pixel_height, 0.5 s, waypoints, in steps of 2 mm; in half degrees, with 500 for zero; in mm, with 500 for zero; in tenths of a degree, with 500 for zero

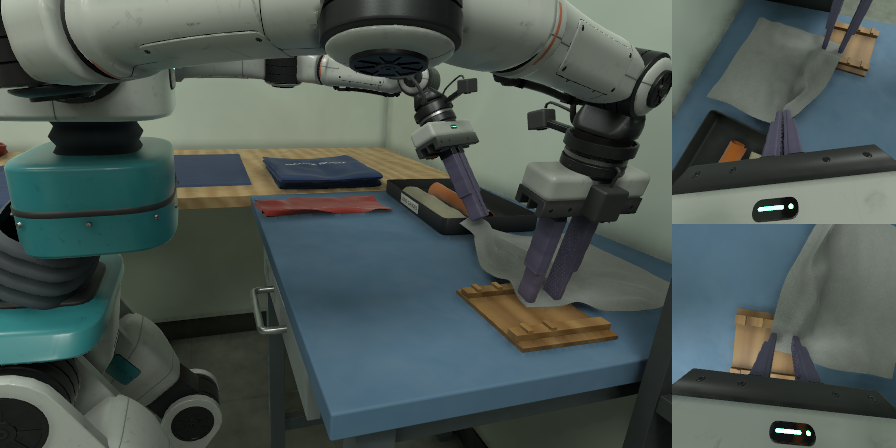R 270 245 509, -6 98 20, 97 1 25, 28. L 251 210 730, 39 83 -40, -72 0 -70, 2. Base. Camera 1087, 1 31 95, 100 -3 0

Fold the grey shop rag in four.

R541289420500500500496 L477211439500500500499 B500500500
